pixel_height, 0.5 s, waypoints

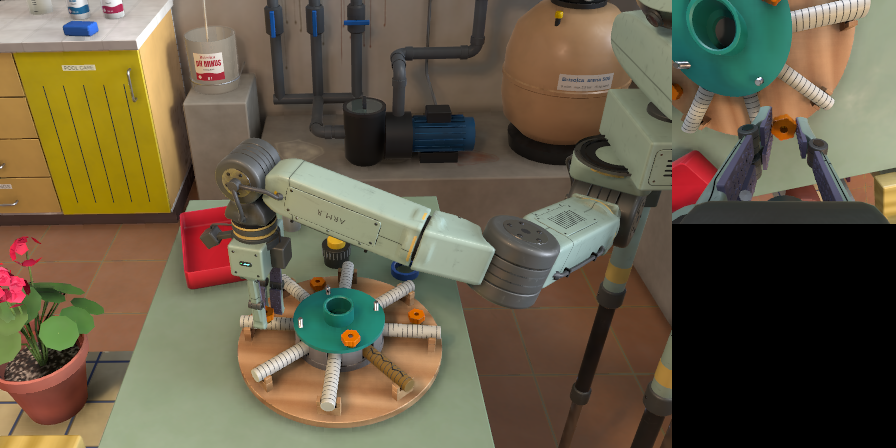R -126 660 740, 0 100 0, -29 0 -96, 26. Base. Camera 775, -1 56 83, 100 2 0

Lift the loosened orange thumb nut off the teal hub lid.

R255320096500609500494 B500500500
